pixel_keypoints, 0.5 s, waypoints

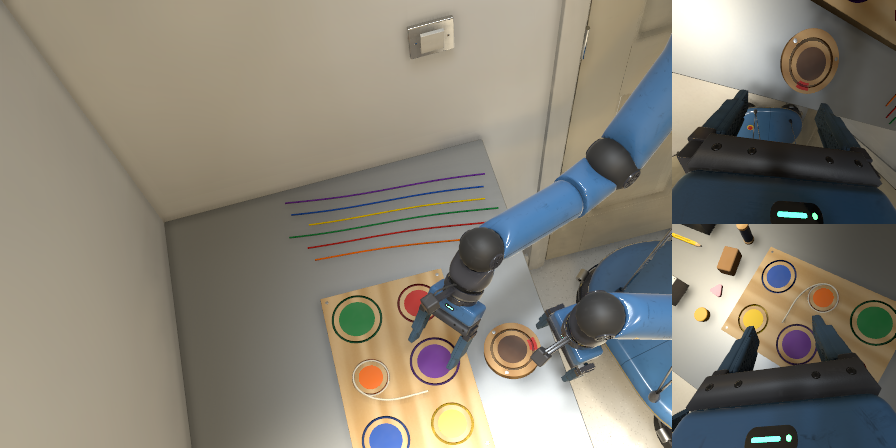R 179 225 1490, -29 82 50, -76 -51 39, 75. L 407 230 1501, -5 38 92, -36 -87 34, 94. Camera 2384, -15 -46 -88

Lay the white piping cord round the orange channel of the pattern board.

R623599495620697495578654495 L740660500
